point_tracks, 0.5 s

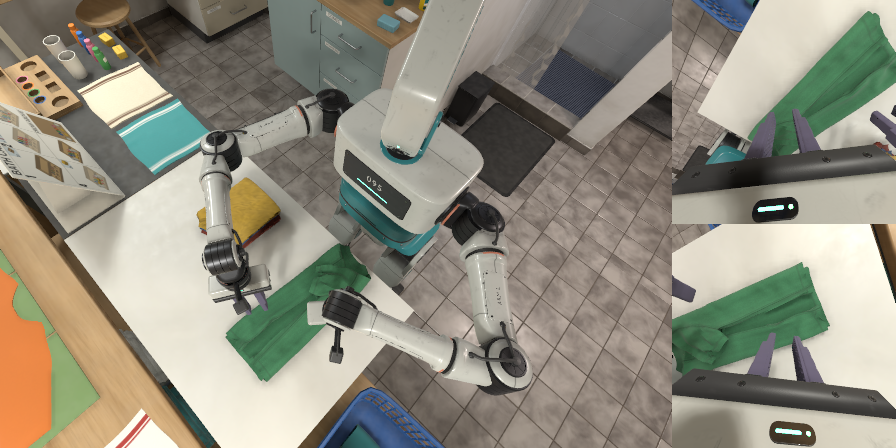R -206 215 860, 6 58 81, -97 22 -9, 32. L -6 229 852, -7 28 96, -100 5 -9, 32. Base. Camera 980, 7 -44 -90
0: (242.1, 286.1, 0.762)
1: (265.3, 303.4, 0.862)
2: (245.5, 308.3, 0.857)
10: (335.8, 310.8, 0.737)
11: (322.4, 312.9, 0.850)
12: (342.6, 311.4, 0.854)
base: (0.000, 0.000, 0.000)

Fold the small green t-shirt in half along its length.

0: (228.8, 300.3, 0.759)
1: (254.3, 311.2, 0.866)
2: (233.0, 323.1, 0.851)
10: (298.9, 341.1, 0.723)
11: (287.0, 345.8, 0.828)
12: (308.8, 335.2, 0.843)
